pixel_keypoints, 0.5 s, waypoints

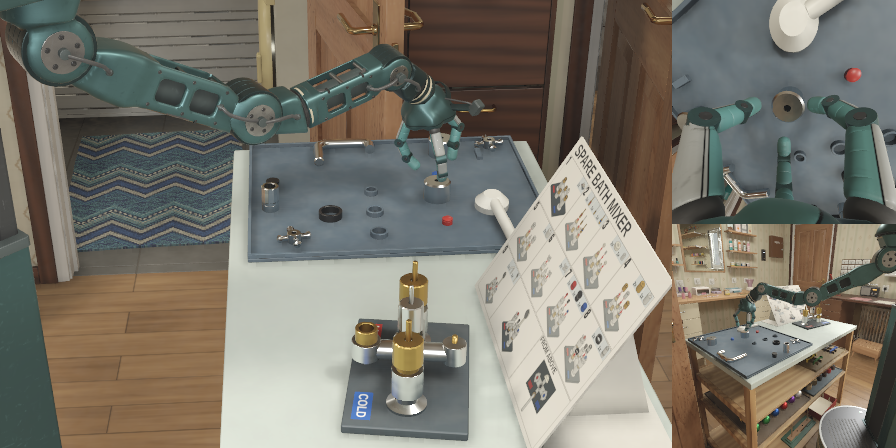R 184 -112 2014, 18 81 56, -76 48 -44, 62, tips 0 -39 153, 34 20 152, -34 20 153. Base. Camera 956, -1 -88 -48

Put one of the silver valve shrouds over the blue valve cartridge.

R589334503t500500500i500500500m500500500 B500500500
